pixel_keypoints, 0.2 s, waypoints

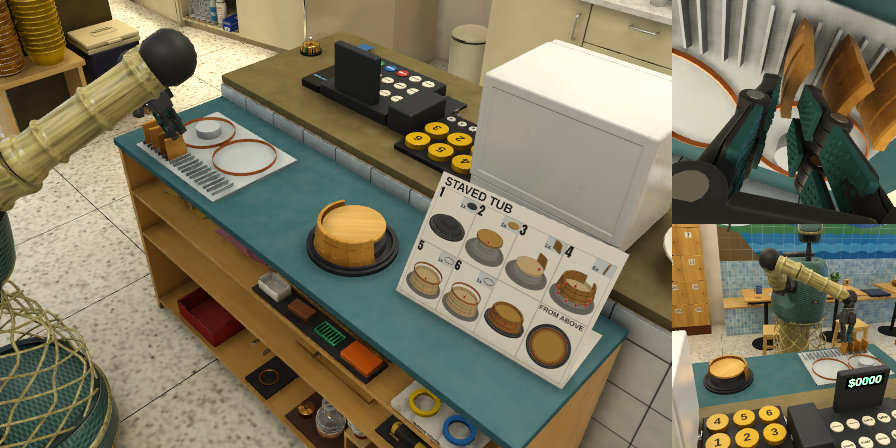R -480 -281 1880, 31 65 69, -67 -36 64, 18. Camera 1052, 0 -78 -62

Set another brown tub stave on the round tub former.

R320313502341362505339359499
